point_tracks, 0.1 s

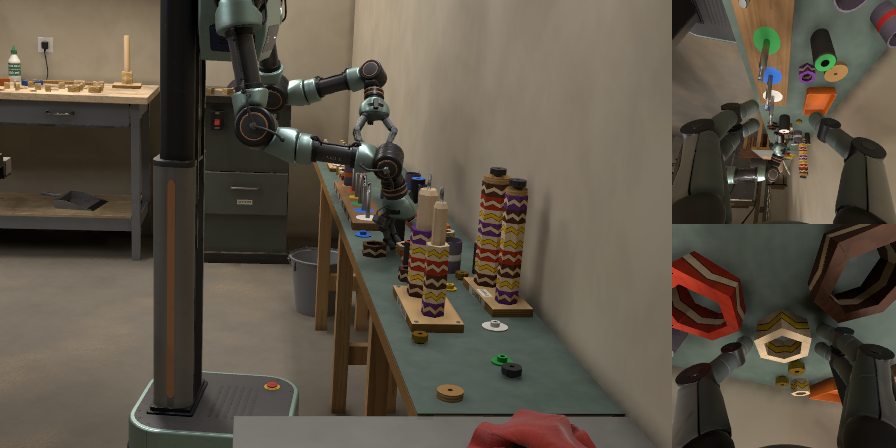R 176 54 2176, 23 84 49, -71 -20 68, 70, tips 0 -44 145, 12 43 146, -12 43 147. L 114 -231 2601, 1 93 -36, 100 3 8, 55, tips 0 37 145, 12 -35 146, -12 -35 146. Base. Camera 594, 5 -97 -24
0: (397.3, 203.2, 2.117)
1: (421.2, 249.1, 2.146)
2: (393.2, 241.0, 2.207)
3: (0.000, -0.044, 0.145)
4: (0.012, 0.043, 0.146)
5: (-0.012, 0.043, 0.147)
10: (373.4, 107.3, 2.644)
11: (387.0, 144.2, 2.604)
12: (361.4, 143.4, 2.598)
13: (0.000, 0.037, 0.145)
14: (0.012, -0.035, 0.146)
15: (-0.012, -0.035, 0.146)
base: (0.000, 0.000, 0.000)

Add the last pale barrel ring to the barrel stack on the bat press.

0: (397.4, 203.1, 2.118)
1: (420.0, 248.6, 2.149)
2: (394.5, 241.3, 2.205)
3: (0.000, -0.036, 0.145)
4: (0.012, 0.035, 0.146)
5: (-0.012, 0.035, 0.147)
10: (373.3, 107.3, 2.644)
11: (387.0, 144.2, 2.604)
12: (361.4, 143.4, 2.597)
14: (0.012, -0.036, 0.146)
15: (-0.012, -0.036, 0.146)
